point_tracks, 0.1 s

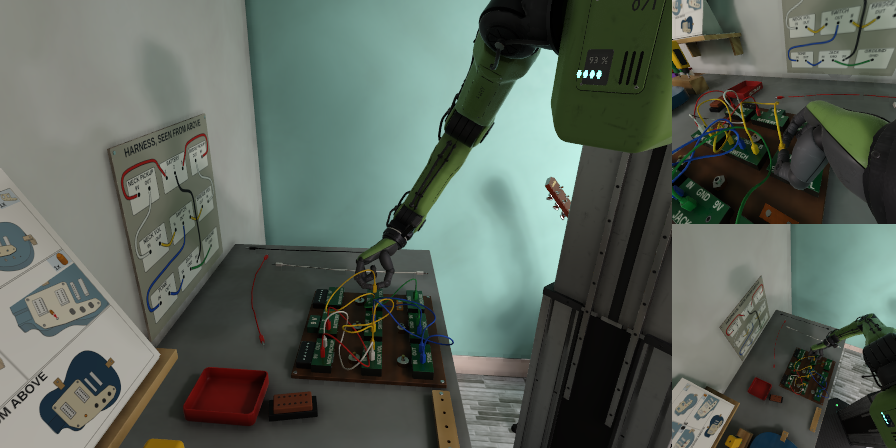R 92 165 1049, 1 96 -29, -100 0 -5, 0, tips 18 36 106, 20 55 108, 7 45 62, -10 44 55. Base. Camera 1412, -2 -92 -38
0: (370.8, 242.8, 1.083)
1: (376.6, 290.5, 1.049)
2: (368.5, 290.5, 1.048)
3: (0.018, 0.036, 0.106)
4: (0.020, 0.055, 0.108)
5: (0.007, 0.045, 0.062)
6: (-0.010, 0.044, 0.055)
base: (0.000, 0.000, 0.000)

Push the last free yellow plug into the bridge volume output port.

0: (371.1, 243.2, 1.083)
1: (376.7, 290.9, 1.050)
2: (368.6, 290.9, 1.049)
3: (0.020, 0.046, 0.100)
4: (0.021, 0.045, 0.103)
5: (0.007, 0.045, 0.063)
6: (-0.010, 0.044, 0.056)
